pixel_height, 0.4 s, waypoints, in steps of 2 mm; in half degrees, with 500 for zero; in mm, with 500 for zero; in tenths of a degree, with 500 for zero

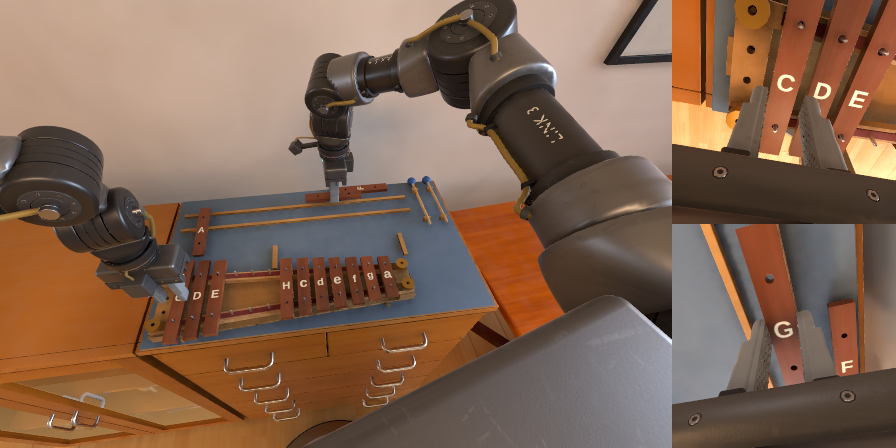R -6 516 544, 0 100 0, -12 0 99, 23. L -299 488 249, 0 100 1, 99 0 12, 28. Base. Camera 1522, 0 76 65, 100 0 0

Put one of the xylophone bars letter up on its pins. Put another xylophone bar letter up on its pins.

R314203519500549499477 L184239519507499501504 B500500500
